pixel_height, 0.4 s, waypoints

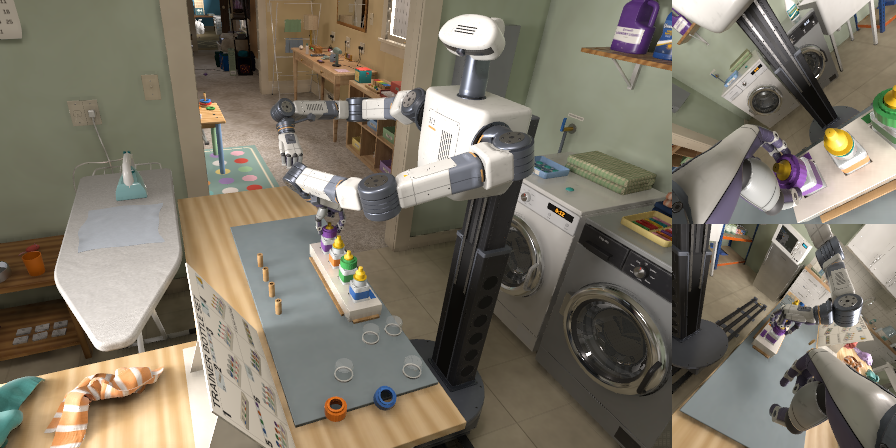R -122 640 1464, 0 100 -1, 35 -1 -94, 16, tips 15 25 124, 15 69 126, 6 43 74, -10 40 66, -22 39 59. L 7 739 1237, -1 100 3, -92 0 -39, 43, tips 16 -16 125, 24 -74 125, 6 -73 125, -10 -43 55, -22 -42 51. Base. Camera 866, 2 50 86, 100 -4 0

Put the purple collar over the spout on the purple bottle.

R294171227500500500499t500500500i500500500m500500500r500500500l500500499 L329228128498480499516t499507500i500491500m500490500r500502504l500501503 B500500500
